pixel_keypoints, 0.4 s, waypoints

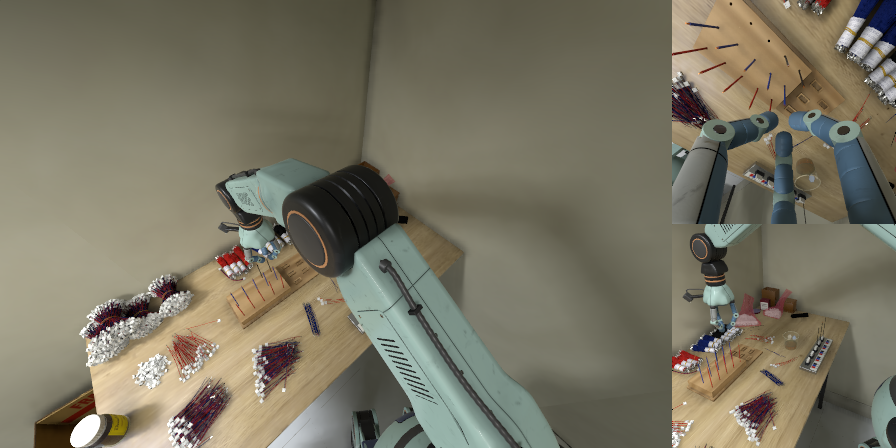R -211 94 728, 2 66 75, 61 -60 52, 13, tips 0 -15 146, 12 7 147, -12 7 147. Base. Camera 796, 0 -66 -76

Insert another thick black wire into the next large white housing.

R407513534411555530423544531i500500500m500500500 B500500500
